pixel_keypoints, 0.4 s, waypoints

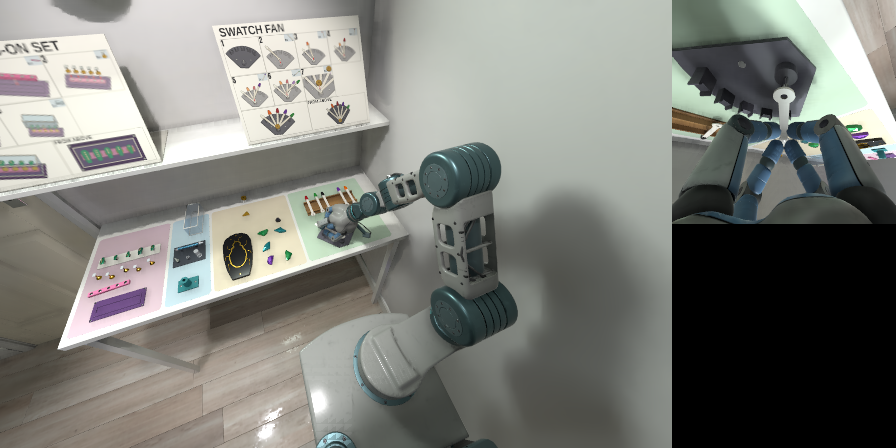R -37 10 858, -58 27 77, -79 2 -61, 13, tips 0 -18 156, 18 0 156, 0 14 154, -14 0 154. Base. Camera 726, 0 -64 -77

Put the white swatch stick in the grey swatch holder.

R509490500494503504485504495t500502499i498500499m500502501r498500501
